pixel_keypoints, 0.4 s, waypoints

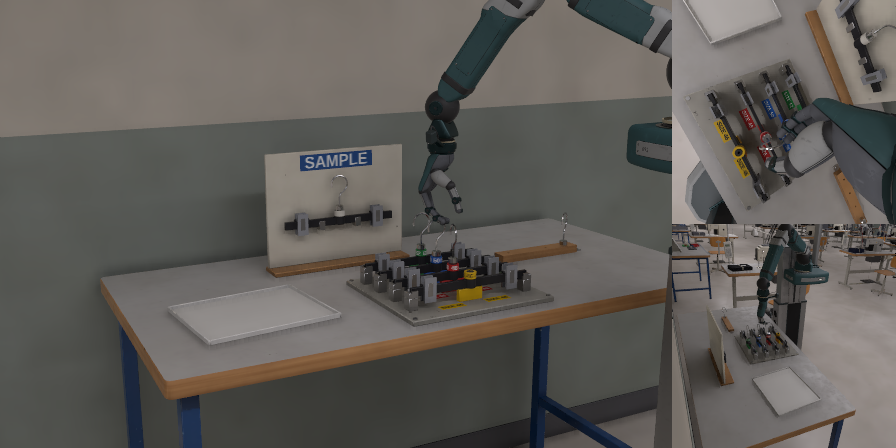R 254 -24 1831, 46 86 -22, -58 47 67, 35, tips 15 22 125, 21 72 126, 4 72 126. Base. Camera 593, -1 -97 -23

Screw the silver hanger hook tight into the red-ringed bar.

R581423462623471506602498486t500499500i500500500m500500500 B500500500
